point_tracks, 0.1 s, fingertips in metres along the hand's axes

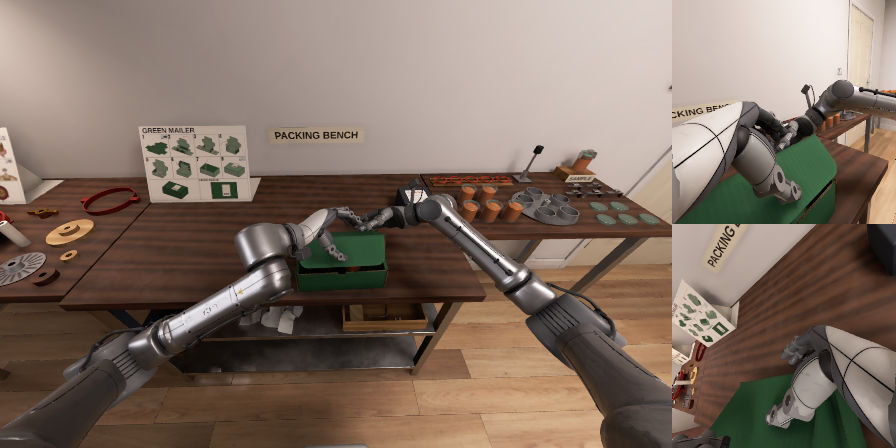R 70 3 738, -94 35 -3, -7 -11 99, 81, tips 11 2 134, 25 99 136, 6 99 135, -11 99 131. L 35 39 606, 67 46 58, -30 89 -35, 80, tips 11 -3 134, 25 -99 135, 7 -99 136, -12 -99 132. Base. Camera 1387, 0 -75 -66
0: (394.5, 210.3, 0.741)
1: (360.8, 226.1, 0.688)
2: (355.4, 222.3, 0.788)
3 thumb: (0.011, 0.002, 0.134)
4 index: (0.025, 0.099, 0.136)
5 middle: (0.006, 0.099, 0.135)
6 ring: (-0.011, 0.099, 0.131)
10: (314.3, 215.8, 0.536)
11: (343.2, 257.1, 0.588)
12: (354.3, 220.8, 0.623)
13 thumb: (0.011, -0.003, 0.134)
14 index: (0.025, -0.099, 0.135)
15 middle: (0.007, -0.099, 0.136)
16 ring: (-0.012, -0.099, 0.132)
base: (0.000, 0.000, 0.000)

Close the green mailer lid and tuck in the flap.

0: (394.4, 210.2, 0.741)
1: (360.7, 226.1, 0.688)
2: (355.4, 222.3, 0.788)
6 ring: (-0.012, 0.099, 0.131)
10: (314.6, 216.1, 0.551)
11: (342.8, 256.3, 0.603)
12: (353.6, 220.9, 0.638)
16 ring: (-0.012, -0.100, 0.132)
